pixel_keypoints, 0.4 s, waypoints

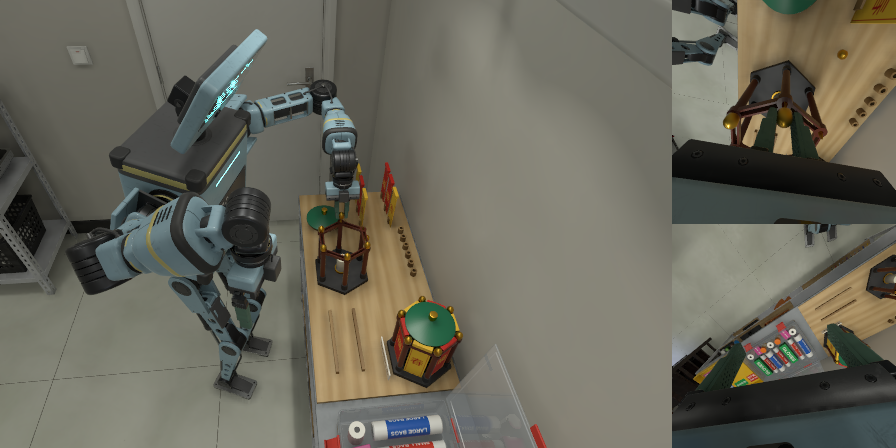R -146 135 809, -5 70 72, 25 -69 68, 110. L 19 -33 1493, -2 81 58, 99 -5 11, 20. Base. Camera 1273, 4 -70 -72

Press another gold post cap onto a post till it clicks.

R416544500 L506445508507489507502490508 B500500500
